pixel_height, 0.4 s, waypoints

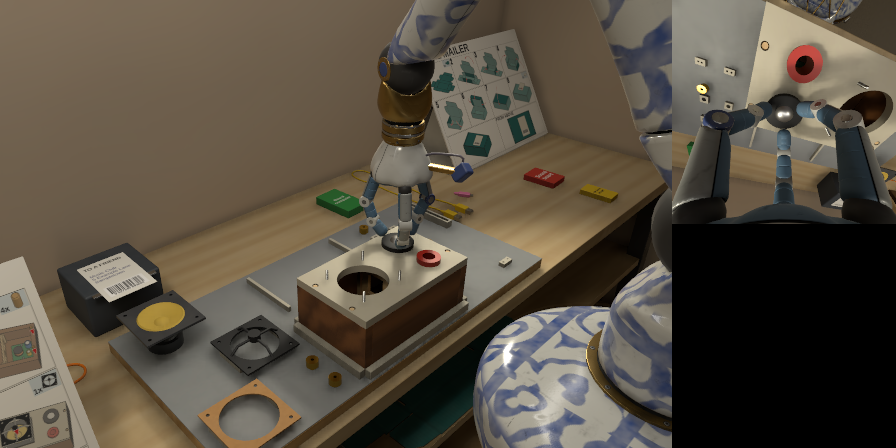R 94 447 775, 1 100 0, -84 1 -55, 34, tips 0 -24 147, 22 13 146, -22 13 146. Base. Camera 584, 0 49 87, 100 0 0

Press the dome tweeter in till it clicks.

R397233132t500499500i499500500m500500500 B500500500
